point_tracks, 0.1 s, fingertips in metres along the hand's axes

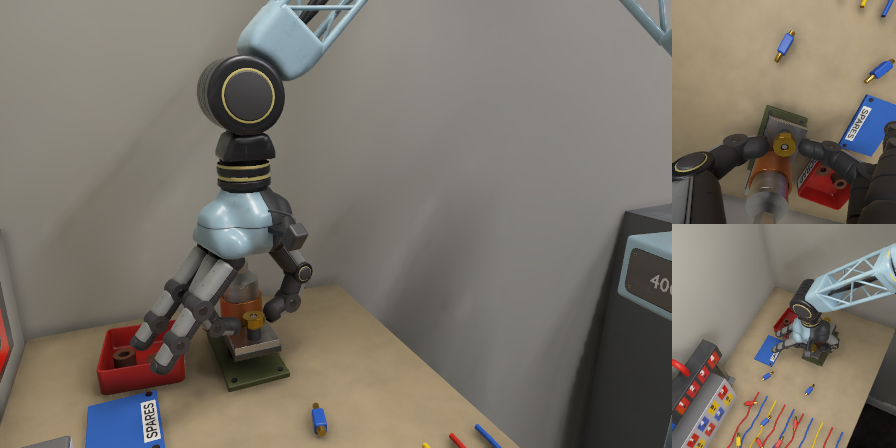R -104 125 597, 0 96 29, -76 19 -62, 35, tips 0 -30 158, 30 125 157, 0 28 160, -30 125 157. Camera 368, 0 -96 -29
0: (246.5, 231.9, 0.562)
1: (270.2, 316.2, 0.614)
2: (232.2, 330.3, 0.580)
3 thumb: (0.000, -0.030, 0.158)
4 index: (0.030, 0.125, 0.157)
5 middle: (0.000, 0.028, 0.160)
6 ring: (-0.030, 0.125, 0.157)

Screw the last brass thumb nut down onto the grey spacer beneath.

0: (246.8, 232.3, 0.562)
1: (270.4, 316.7, 0.614)
2: (232.7, 330.7, 0.580)
3 thumb: (0.000, -0.029, 0.158)
4 index: (0.030, 0.124, 0.158)
5 middle: (0.000, 0.027, 0.160)
6 ring: (-0.030, 0.124, 0.157)
